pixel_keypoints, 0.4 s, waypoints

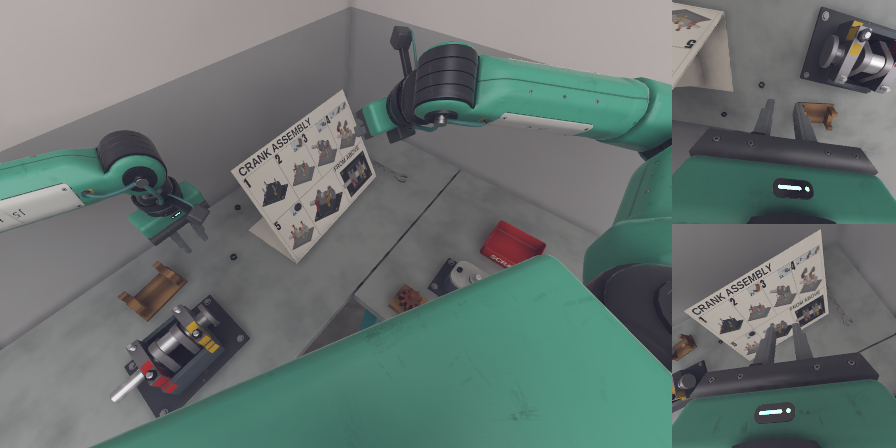R 61 -189 539, -36 -7 93, 86 -42 30, 25. L -291 35 562, -1 58 81, -62 63 -46, 28. Base. Head -22 54. Camera 682, 0 -59 -81

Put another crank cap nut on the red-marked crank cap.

R566326499 L336422553356496540369471547 B500500500 E500500
